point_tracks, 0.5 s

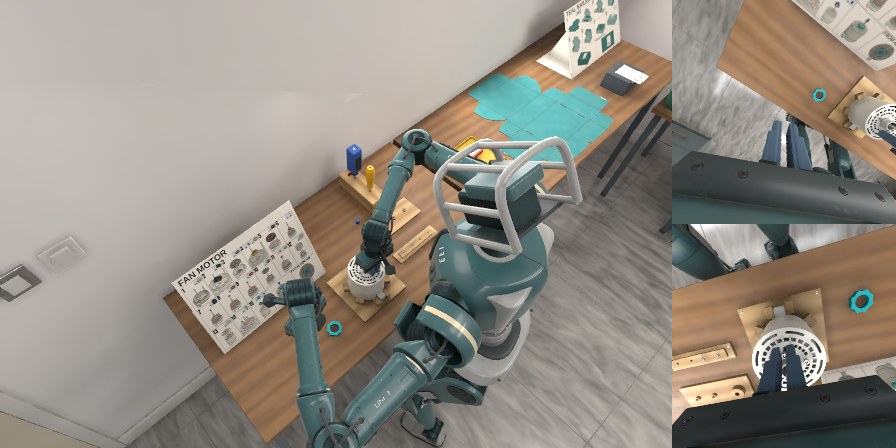R 116 142 1385, 4 57 82, -76 55 -34, 8. L -66 266 1123, 4 57 82, 47 -73 49, 9. Base. Camera 2147, -4 -57 -82
0: (373.8, 248.7, 1.287)
1: (376.1, 266.6, 1.390)
2: (369.4, 271.9, 1.380)
10: (303.7, 309.9, 1.025)
11: (311.4, 325.1, 1.130)
12: (305.6, 334.8, 1.116)
base: (0.000, 0.000, 0.000)

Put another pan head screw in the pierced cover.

0: (373.3, 249.7, 1.295)
1: (374.7, 268.7, 1.395)
2: (370.0, 272.5, 1.388)
10: (303.6, 309.9, 1.025)
11: (311.4, 325.0, 1.130)
12: (305.5, 334.9, 1.116)
